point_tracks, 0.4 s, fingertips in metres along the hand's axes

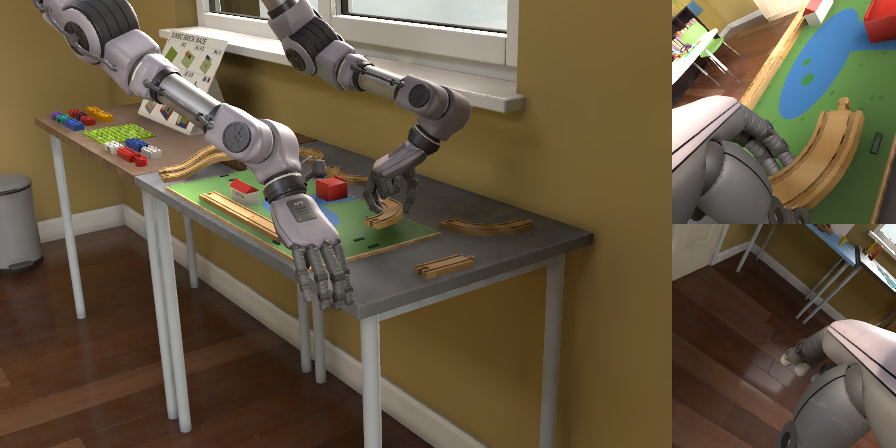R -23 92 1282, 4 94 33, 55 26 -80, 96, tips 15 -12 123, 26 105 124, 5 106 125, -16 106 122, -40 102 103. L 112 -34 1712, 4 94 33, 100 -1 -8, 36, tips 15 -21 124, 23 -72 125, 5 -72 125, -12 -42 56, -28 -39 51. Base. Camera 1332, -4 -94 -33
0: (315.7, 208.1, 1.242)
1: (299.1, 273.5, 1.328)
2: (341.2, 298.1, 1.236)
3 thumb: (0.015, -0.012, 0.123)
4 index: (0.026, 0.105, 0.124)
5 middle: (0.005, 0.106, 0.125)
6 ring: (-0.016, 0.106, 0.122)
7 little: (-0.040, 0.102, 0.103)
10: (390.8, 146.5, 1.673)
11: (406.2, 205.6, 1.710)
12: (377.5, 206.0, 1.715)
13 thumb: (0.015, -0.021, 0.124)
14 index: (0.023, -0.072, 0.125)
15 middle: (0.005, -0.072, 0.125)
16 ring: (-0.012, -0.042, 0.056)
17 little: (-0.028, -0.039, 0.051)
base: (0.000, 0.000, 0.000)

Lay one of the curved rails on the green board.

0: (315.7, 208.1, 1.242)
1: (299.1, 273.4, 1.328)
2: (341.3, 298.1, 1.235)
10: (391.6, 152.6, 1.666)
11: (403.1, 212.3, 1.701)
12: (382.2, 211.7, 1.710)
13 thumb: (0.016, -0.035, 0.121)
14 index: (0.022, -0.064, 0.124)
15 middle: (0.005, -0.065, 0.123)
17 little: (-0.027, -0.039, 0.052)
